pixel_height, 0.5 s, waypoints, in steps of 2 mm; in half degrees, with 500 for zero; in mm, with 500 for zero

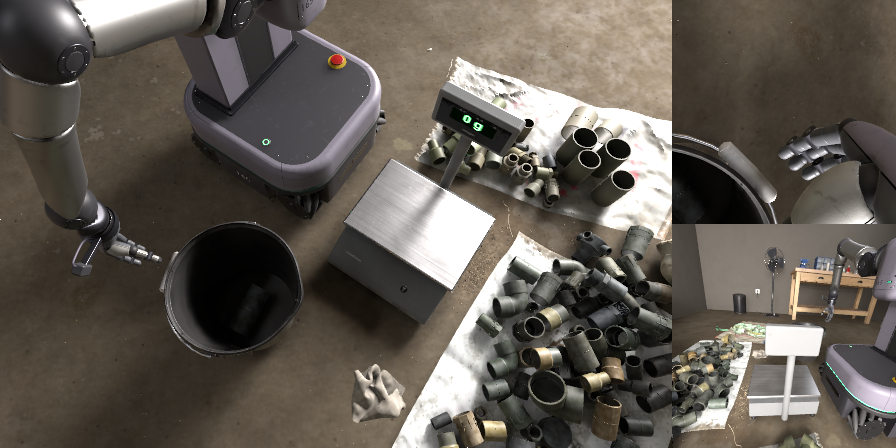R -377 802 256, 62 76 -16, -74 64 19, 69, tips 12 -2 104, 18 80 105, 3 80 106, -11 81 102. Camera 1136, -1 93 38, 100 1 0

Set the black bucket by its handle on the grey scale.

R170274123500498500501t500500500i500500500m500500500r500500501
